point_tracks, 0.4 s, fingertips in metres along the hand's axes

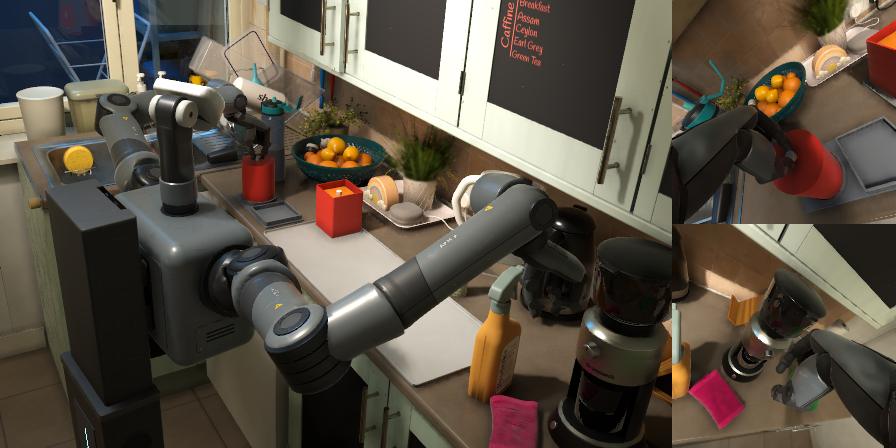R 330 132 1119, -4 89 45, 100 1 5, 8, tips 17 29 123, 25 63 125, 6 44 75, -13 41 66. L -228 -203 2087, -3 89 45, -77 27 -58, 1, tips 15 -35 123, 24 -58 124, 6 -45 63, -14 -43 57. Base. Camera 1826, 4 -89 -45
0: (560.6, 240.2, 1.064)
1: (538.1, 308.0, 1.118)
2: (555.6, 308.1, 1.119)
3 thumb: (0.017, 0.029, 0.123)
4 index: (0.025, 0.063, 0.125)
5 middle: (0.006, 0.044, 0.075)
6 ring: (-0.013, 0.041, 0.066)
10: (255.7, 113.4, 2.033)
11: (253.4, 153.8, 2.081)
12: (259.3, 152.4, 2.093)
13 thumb: (0.015, -0.035, 0.123)
14 index: (0.024, -0.058, 0.124)
15 middle: (0.006, -0.045, 0.063)
16 ring: (-0.014, -0.043, 0.057)
base: (0.000, 0.000, 0.000)

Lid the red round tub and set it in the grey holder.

0: (560.8, 240.6, 1.064)
1: (538.4, 308.4, 1.117)
2: (555.8, 308.5, 1.119)
5 middle: (0.006, 0.044, 0.074)
10: (255.9, 112.8, 2.032)
11: (253.2, 153.3, 2.080)
12: (259.6, 151.7, 2.093)
13 thumb: (0.015, -0.034, 0.123)
14 index: (0.024, -0.059, 0.125)
